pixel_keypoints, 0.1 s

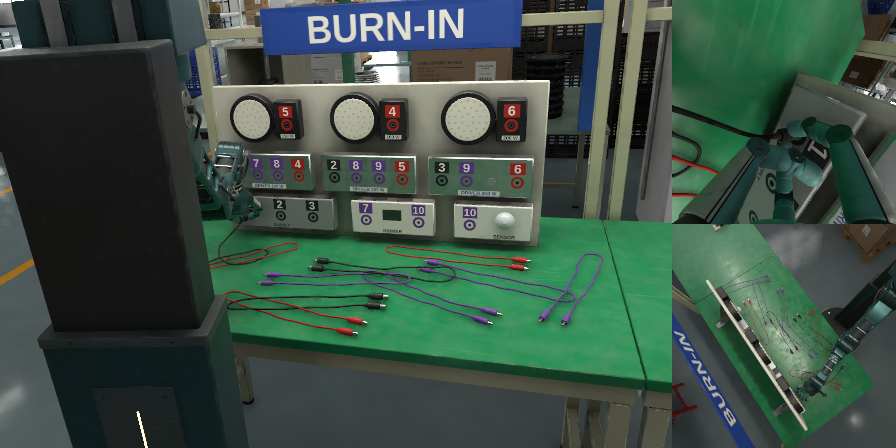R -253 -17 1667, 13 40 91, 29 -89 35, 22, tips 0 30 106, 11 7 148, -13 8 149. Base. Camera 676, -7 -92 -39

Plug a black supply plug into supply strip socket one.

R397463500408496501411484498t500500500i496498495m504498496 B500500500
